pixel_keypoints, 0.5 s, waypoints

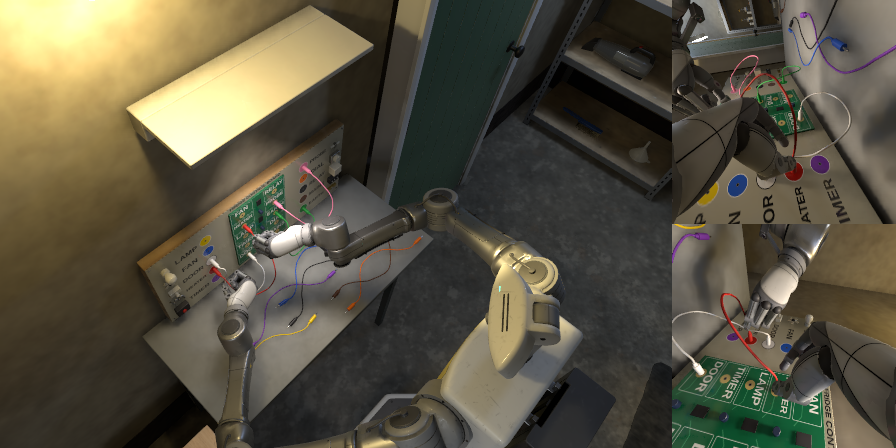R -217 43 1464, -70 -24 67, -68 53 -51, 9, tips 16 32 134, 17 69 135, 7 46 77, -11 44 70. L -313 173 1501, -64 -29 71, -69 63 -36, 9, tips 16 -33 135, 17 -68 135, 6 -47 80, -11 -44 71. Base. Camera 1492, 6 -55 -83

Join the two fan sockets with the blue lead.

R497565478465553472461556471t500500500i499500500m500500503r500500500 L447661458422636465429621459t500500500i500500500m500500500r500500499 B499500500
